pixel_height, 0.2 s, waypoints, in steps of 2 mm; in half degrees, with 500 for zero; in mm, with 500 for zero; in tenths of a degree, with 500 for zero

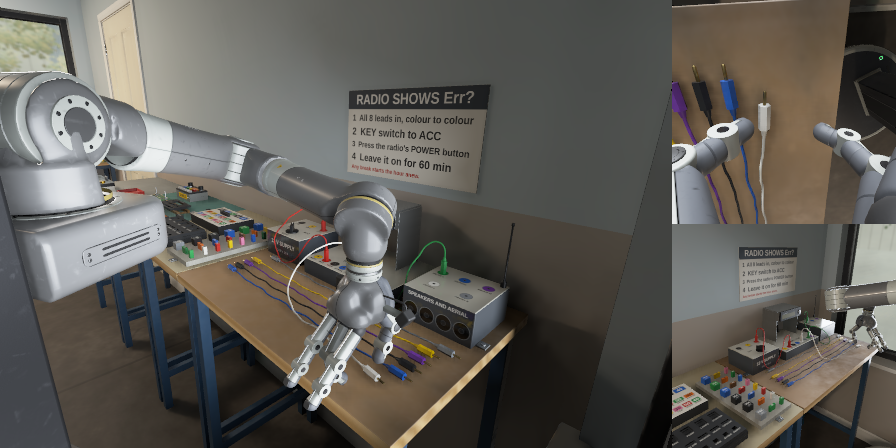R 49 429 544, 0 100 0, -79 0 -61, 64, tips 0 -45 170, 30 125 157, 0 43 172, -30 124 157. Base. Camera 1323, 0 29 96, 100 -1 0

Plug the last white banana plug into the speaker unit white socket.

R357370440500503500499t500500500i500500500m500500500r500501500 B500500500
